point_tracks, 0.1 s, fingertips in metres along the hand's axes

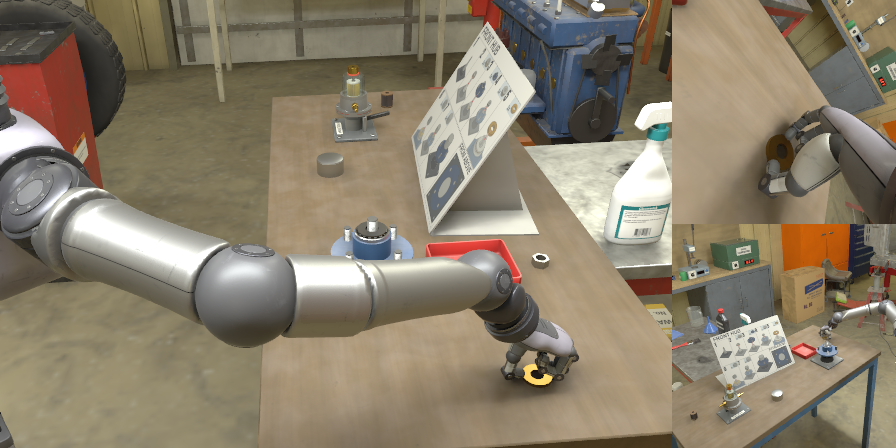R 263 201 850, 2 85 52, 99 -7 8, 20, tips 14 16 91, 14 61 91, 5 38 53, -8 35 48. Base. Camera 619, -3 -85 -52
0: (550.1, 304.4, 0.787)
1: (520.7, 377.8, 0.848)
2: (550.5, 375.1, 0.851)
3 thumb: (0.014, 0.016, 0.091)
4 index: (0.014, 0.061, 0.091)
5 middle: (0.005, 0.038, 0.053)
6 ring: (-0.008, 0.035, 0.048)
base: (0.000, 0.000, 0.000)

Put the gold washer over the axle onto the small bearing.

0: (550.9, 301.1, 0.785)
1: (527.1, 374.4, 0.846)
2: (545.5, 372.8, 0.848)
3 thumb: (0.013, 0.024, 0.089)
4 index: (0.015, 0.052, 0.089)
6 ring: (-0.008, 0.035, 0.047)
